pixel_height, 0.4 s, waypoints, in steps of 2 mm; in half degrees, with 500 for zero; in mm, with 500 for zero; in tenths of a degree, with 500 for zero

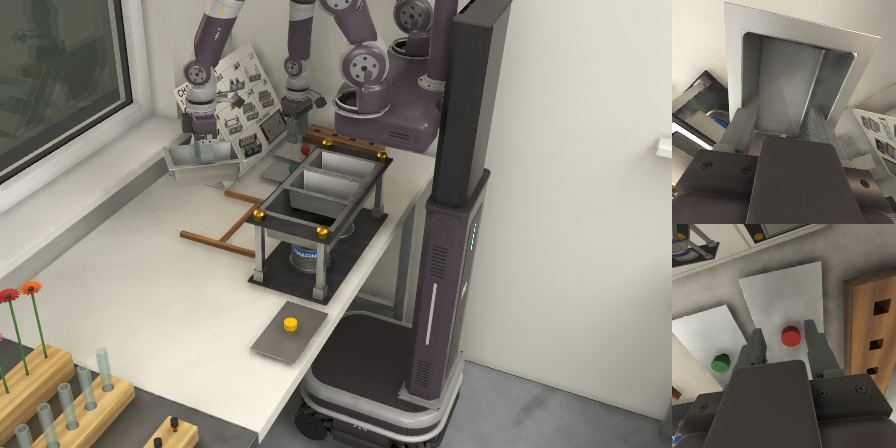R -74 1013 1990, 1 100 -1, 47 0 88, 47. L -273 849 1532, -1 100 0, -32 -1 95, 58. Base. Camera 1861, 2 55 83, 100 -4 0

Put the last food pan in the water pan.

R297134424500500500500 L246159520499541498503 B500500500
